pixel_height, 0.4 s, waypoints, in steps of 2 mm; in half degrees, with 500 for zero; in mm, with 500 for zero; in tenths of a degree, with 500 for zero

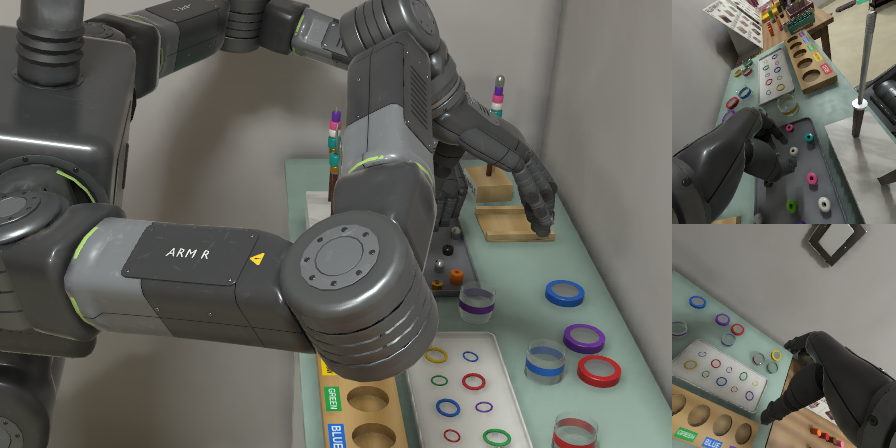R 165 529 987, 0 100 0, 100 0 7, 96, tips 15 -12 123, 21 106 124, 4 106 125, -13 107 122, -28 104 102. L 138 766 1370, -17 98 -5, -25 0 97, 12, tips 15 -28 124, 15 -67 125, 7 -44 74, -10 -40 66, -21 -39 59. Base. Camera 1584, 2 48 88, 100 -4 0

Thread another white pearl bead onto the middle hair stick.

R477214527 L411253394501500499500t500501500i500500500m500500500r500500500l500500500 B500500500
